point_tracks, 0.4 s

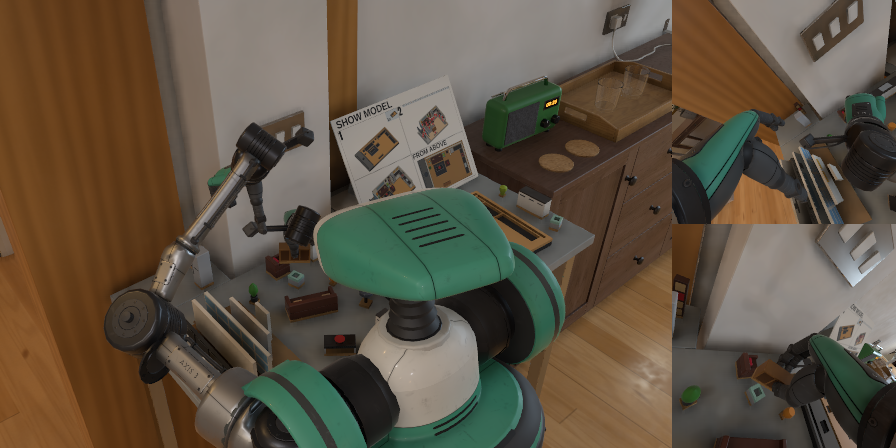R -94 50 1538, -3 65 76, -8 -76 64, 17, tips 15 29 124, 24 62 126, 6 61 126, -10 43 56, -22 42 51. L -171 -19 1285, 1 81 59, 63 45 -63, 96, tips 15 12 123, 24 -105 124, 6 -106 125, -10 -40 66, -21 -39 60. Base. Camera 1070, -1 -80 -59
0: (292.3, 210.2, 1.446)
1: (293.5, 252.1, 1.526)
2: (292.8, 239.1, 1.550)
3: (0.015, 0.029, 0.124)
4: (0.024, 0.062, 0.126)
5: (0.006, 0.061, 0.126)
6: (-0.010, 0.043, 0.056)
7: (-0.022, 0.042, 0.051)
10: (237.2, 157.3, 1.214)
11: (261.0, 226.9, 1.248)
12: (226.8, 199.5, 1.321)
13: (0.015, 0.012, 0.123)
14: (0.024, -0.105, 0.124)
15: (0.006, -0.106, 0.125)
16: (-0.010, -0.040, 0.066)
17: (-0.021, -0.039, 0.060)
base: (0.000, 0.000, 0.000)

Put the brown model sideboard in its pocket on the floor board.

0: (308.8, 209.4, 1.444)
1: (311.6, 248.1, 1.530)
2: (313.9, 240.3, 1.544)
3: (0.015, 0.044, 0.120)
4: (0.023, 0.056, 0.124)
5: (0.005, 0.053, 0.122)
6: (-0.010, 0.043, 0.055)
7: (-0.021, 0.042, 0.051)
10: (237.4, 157.3, 1.214)
11: (261.0, 226.8, 1.248)
12: (226.8, 199.4, 1.321)
14: (0.024, -0.106, 0.124)
15: (0.005, -0.106, 0.125)
17: (-0.021, -0.039, 0.059)
base: (0.000, 0.000, -0.001)
